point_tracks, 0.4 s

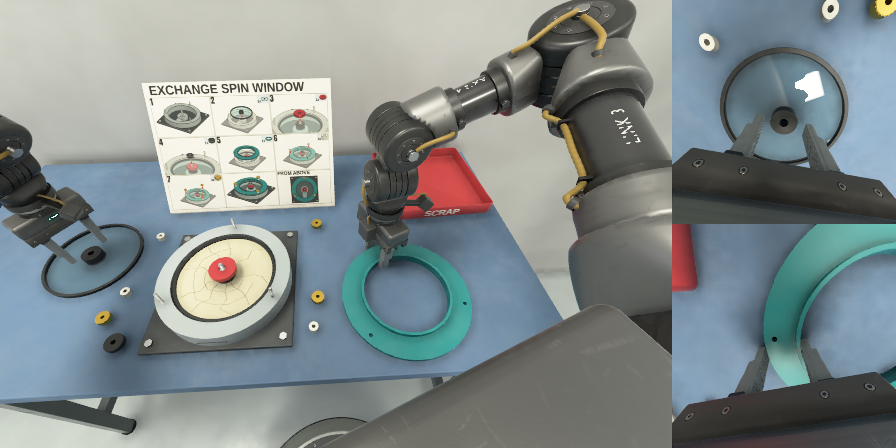R 90 64 630, 0 68 73, 47 65 -60, 45. L -536 49 606, 0 67 75, -51 64 -57, 54. Base. Camera 527, 0 -67 -74
0: (382.4, 213.9, 0.542)
1: (367.8, 241.9, 0.649)
2: (384.1, 262.6, 0.611)
10: (39.9, 205.8, 0.516)
11: (65.4, 258.4, 0.584)
12: (100.8, 234.2, 0.627)
base: (0.000, 0.000, 0.000)

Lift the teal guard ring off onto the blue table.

0: (382.4, 215.1, 0.541)
1: (366.0, 239.8, 0.654)
2: (386.0, 265.7, 0.607)
10: (43.2, 209.5, 0.523)
11: (68.0, 261.0, 0.592)
12: (102.9, 236.9, 0.634)
